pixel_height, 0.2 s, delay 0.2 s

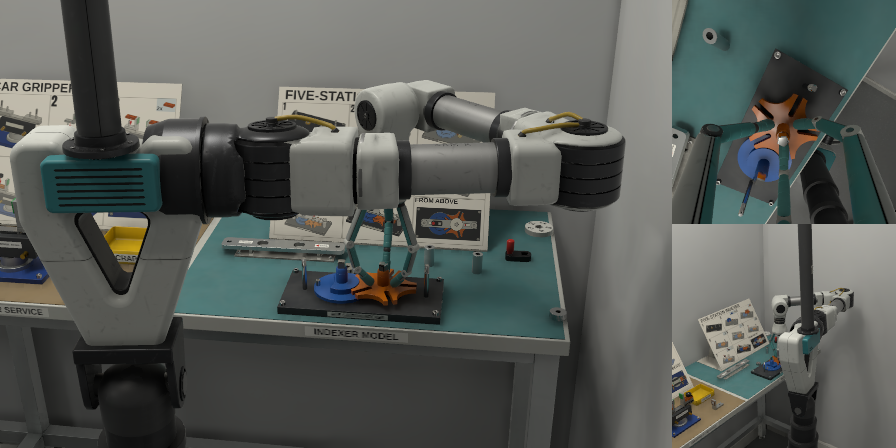R 67 718 1299, 0 100 0, -20 0 -98, 32, tips 0 -22 199, 19 11 199, -20 11 200. Base. Camera 766, -1 43 90, 100 2 0

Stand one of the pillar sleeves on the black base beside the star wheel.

R386241112500500500501t500500501i501501500m499500500 B500500500
